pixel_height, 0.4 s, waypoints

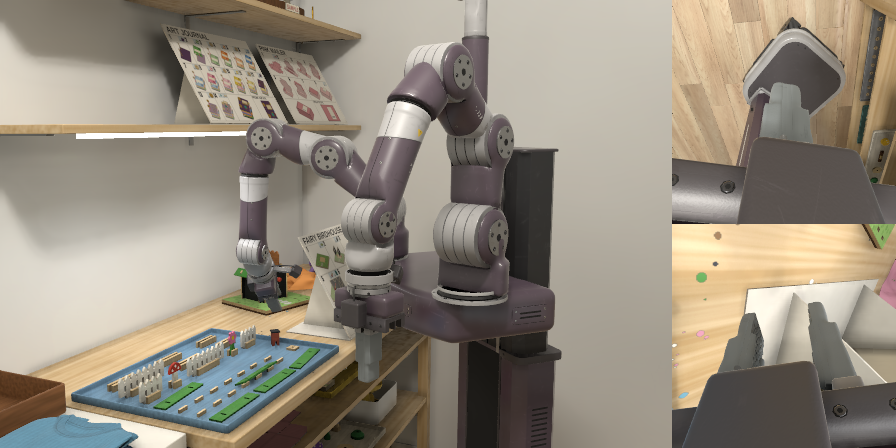R -163 450 1754, 18 72 68, -9 -67 74, 38. L 46 357 964, 0 100 0, -76 0 65, 0. Base. Camera 550, 0 14 99, 100 1 0

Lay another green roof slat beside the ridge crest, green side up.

R282308092485463467500 L368371193
